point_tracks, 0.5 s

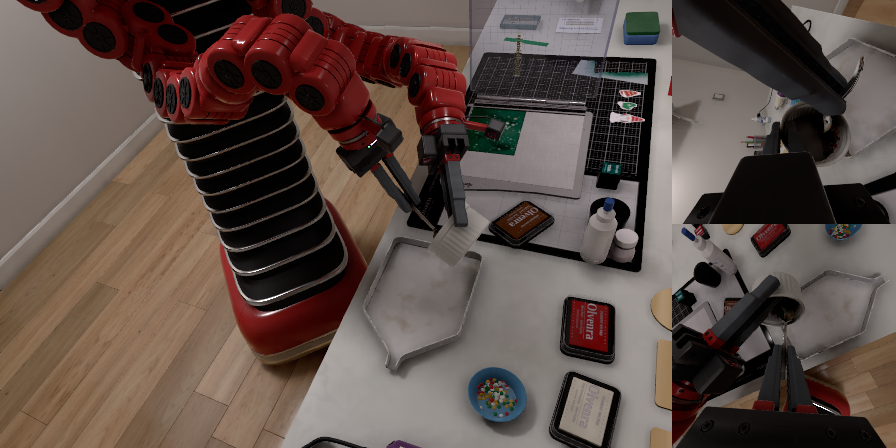R 109 -35 726, 54 63 56, -74 67 -3, 7. L 171 -4 674, 4 91 -41, -10 41 91, 9. Camera 646, -19 -66 -72
0: (367.4, 142.5, 0.659)
1: (413.7, 193.7, 0.727)
2: (400.6, 205.5, 0.726)
10: (445.3, 147.8, 0.724)
11: (453.7, 224.3, 0.688)
12: (460.5, 215.7, 0.661)

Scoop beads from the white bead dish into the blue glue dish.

0: (359.5, 143.7, 0.696)
1: (403.9, 203.1, 0.744)
2: (396.0, 211.5, 0.737)
10: (445.6, 147.2, 0.724)
11: (455.2, 222.3, 0.684)
12: (459.9, 216.4, 0.666)
